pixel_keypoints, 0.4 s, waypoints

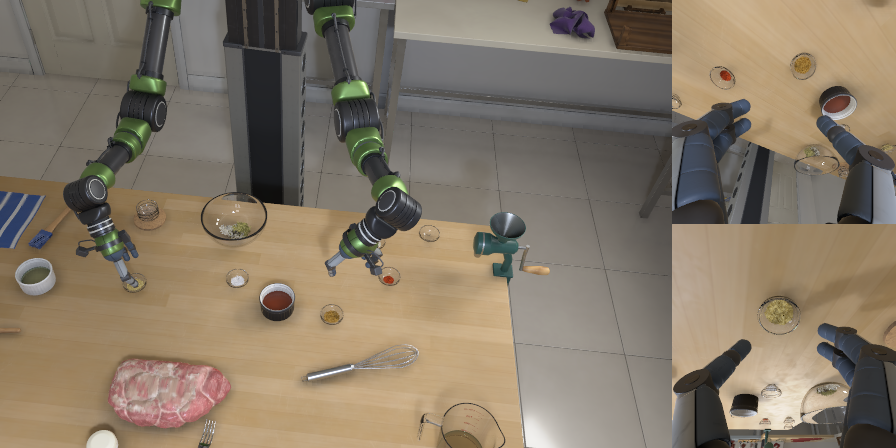R -517 112 1679, 21 59 78, -30 -72 63, 73, tips 0 -46 145, 12 45 147, -12 45 147. L 33 97 1557, -15 48 87, -90 30 -32, 73, tips 0 46 145, 12 -44 147, -12 -45 147. Base. Camera 1412, 5 -67 -74

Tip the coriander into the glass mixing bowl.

R274527500298591498295546501t500500500i500500500m500500500 L522524500494570499532550501t500501500i500500500m500500500 B500500500
